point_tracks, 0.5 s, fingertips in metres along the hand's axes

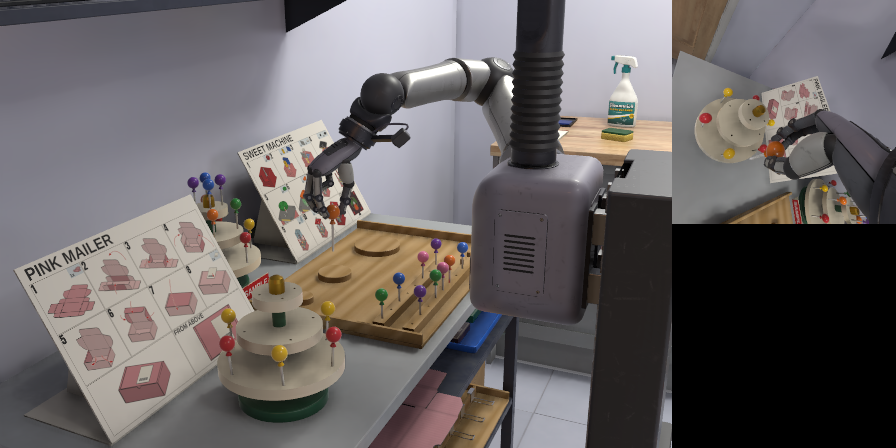R -8 -24 1231, 4 95 32, -95 13 -29, 17, tips 12 22 105, 21 51 106, 5 52 105, -9 36 47. Base. Camera 676, -3 -95 -32
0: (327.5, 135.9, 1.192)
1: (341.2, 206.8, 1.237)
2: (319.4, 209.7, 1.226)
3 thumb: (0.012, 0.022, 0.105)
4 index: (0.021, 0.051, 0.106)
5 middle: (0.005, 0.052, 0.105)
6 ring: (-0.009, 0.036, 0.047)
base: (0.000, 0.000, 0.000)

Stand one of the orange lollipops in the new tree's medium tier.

0: (285.0, 157.9, 1.089)
1: (296.4, 235.0, 1.132)
2: (281.9, 237.2, 1.124)
3 thumb: (0.016, 0.044, 0.098)
4 index: (0.018, 0.038, 0.101)
5 middle: (0.005, 0.043, 0.101)
6 ring: (-0.009, 0.037, 0.047)
